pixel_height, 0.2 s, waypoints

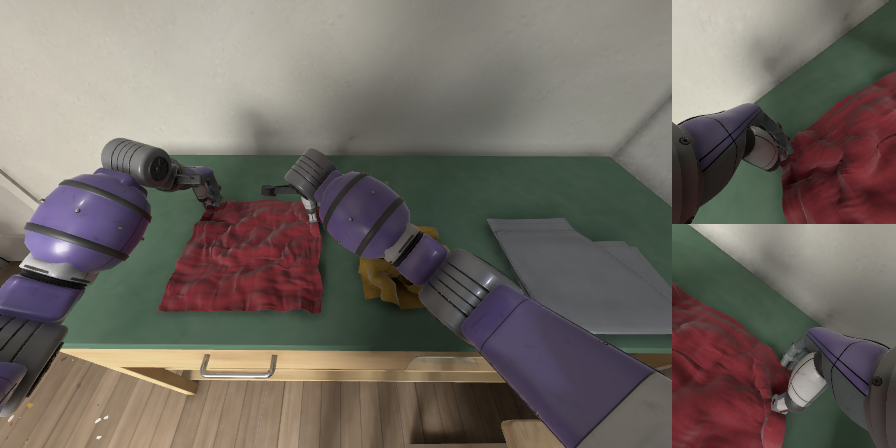R -54 459 445, 0 100 0, 1 0 100, 48, tips 15 15 124, 21 78 125, 4 78 125, -13 76 122. L -305 438 449, 0 100 0, -1 0 -100, 0, tips 15 -53 119, 24 -53 124, 5 -58 125, -13 -53 122. Base. Head 0 49. Camera 605, 0 75 66, 100 0 0

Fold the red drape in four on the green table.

R314212142500500500475t501520497i500490499m500494500r500497500 L212203167t504486492i496513495m500509496 B500500500
